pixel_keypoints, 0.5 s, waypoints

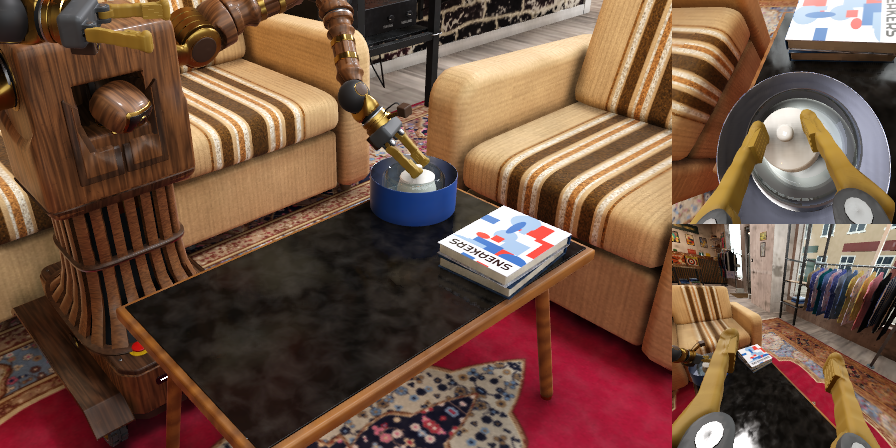R -262 -285 971, 100 4 2, -2 63 -78, 100. L 183 -132 1520, 69 72 11, -38 48 -79, 40. Camera 1189, -2 -86 -51

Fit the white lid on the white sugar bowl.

L536323489567391487577374491
